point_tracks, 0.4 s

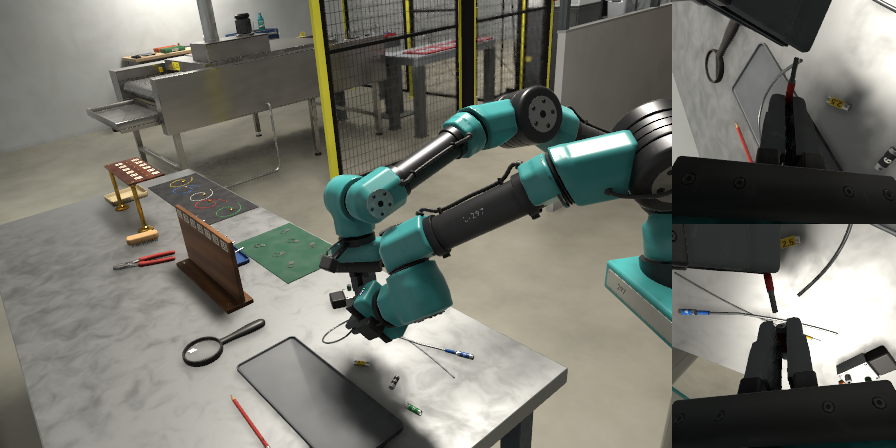R 58 132 1000, 17 96 23, -90 6 43, 9. L 39 178 943, -48 38 79, 74 66 13, 4. Camera 673, -11 -90 -42
0: (355.2, 231.9, 0.973)
1: (371.9, 291.2, 0.994)
2: (358.0, 291.2, 1.006)
10: (393.8, 303.8, 0.847)
11: (361.4, 324.7, 0.944)
12: (351.6, 316.3, 0.941)

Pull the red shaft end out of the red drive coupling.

0: (355.2, 231.8, 0.973)
1: (369.8, 291.1, 0.996)
2: (360.1, 291.1, 1.004)
10: (415.0, 294.5, 0.844)
11: (384.6, 311.9, 0.948)
12: (375.1, 308.7, 0.943)
